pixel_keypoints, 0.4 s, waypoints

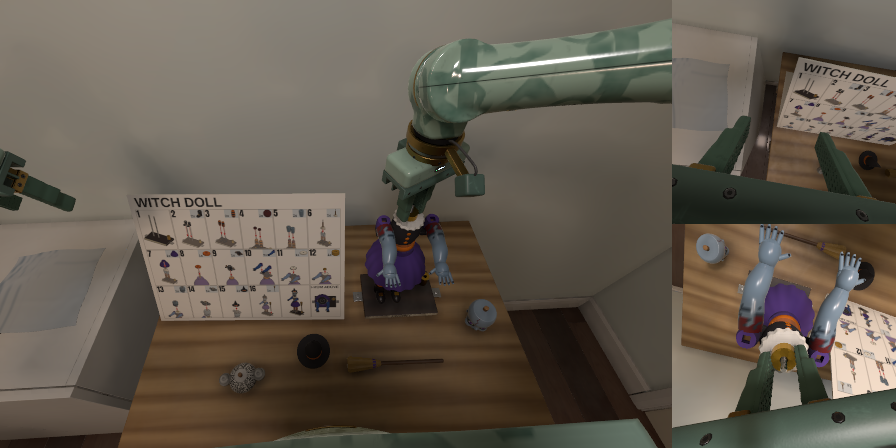R 123 -24 487, -1 61 79, -85 41 -33, 23. L -416 -31 411, 2 30 95, 100 2 -3, 68. Base. Head -3 52. Camera 679, 0 -62 -79

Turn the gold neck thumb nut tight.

R591390506579480485567475524 L112398501 B500500500
